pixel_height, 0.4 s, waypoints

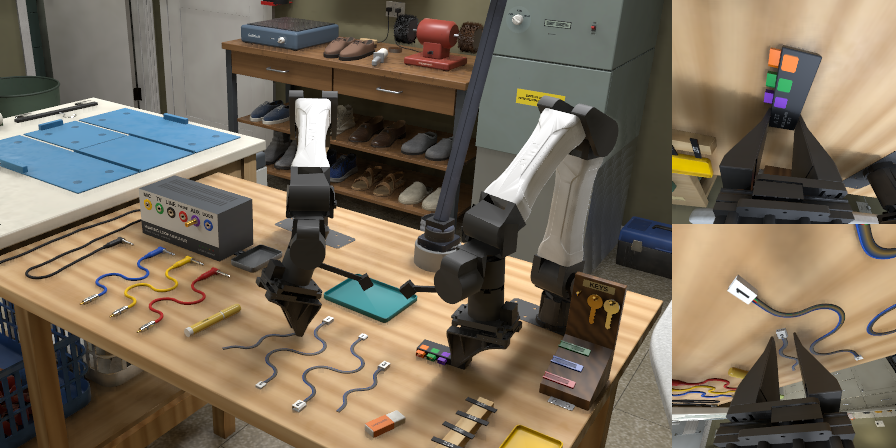R -52 711 1157, -33 94 -13, 39 1 -92, 25. L 224 713 1079, 7 100 -5, 51 1 86, 33. Camera 727, 1 40 92, 100 -2 0

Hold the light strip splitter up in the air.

R297326016499499500501 L456336041499517502495
